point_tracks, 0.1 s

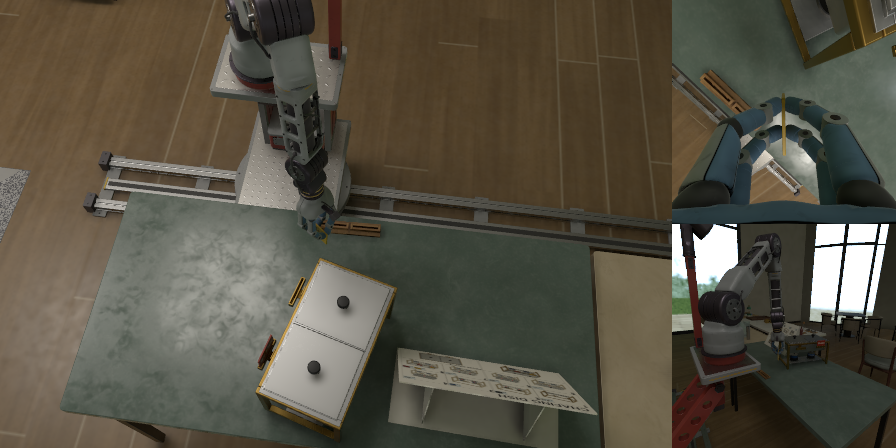R -42 12 1606, 10 61 79, -73 59 -36, 0, tips 18 -7 146, 18 7 147, -18 7 146, -18 -8 146. Base. Camera 1607, 0 -46 -89
0: (313.0, 198.3, 1.511)
1: (321.7, 225.5, 1.609)
2: (316.1, 230.0, 1.602)
3: (0.018, -0.007, 0.146)
4: (0.018, 0.007, 0.147)
5: (-0.018, 0.007, 0.146)
6: (-0.018, -0.008, 0.146)
base: (0.000, 0.000, 0.000)

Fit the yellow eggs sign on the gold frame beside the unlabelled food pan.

0: (309.9, 201.6, 1.490)
1: (317.5, 230.2, 1.587)
2: (310.9, 233.8, 1.580)
3: (0.018, 0.009, 0.139)
4: (0.018, -0.017, 0.134)
5: (-0.018, -0.015, 0.134)
6: (-0.018, 0.013, 0.135)
